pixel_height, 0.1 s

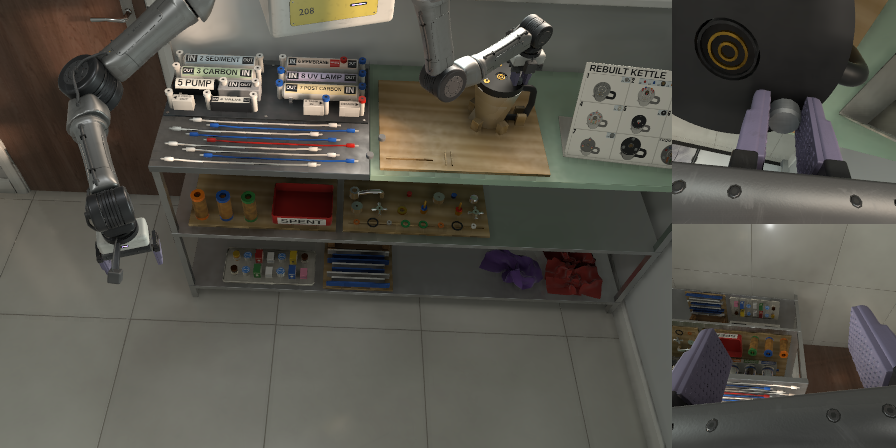R -400 1091 707, 0 100 0, -97 0 -26, 94. L 597 1242 1489, 0 100 0, 99 0 15, 24. Base. Camera 1456, 2 80 59, 100 -2 0

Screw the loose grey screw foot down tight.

R132258365 L518078214500535500496 B500500500
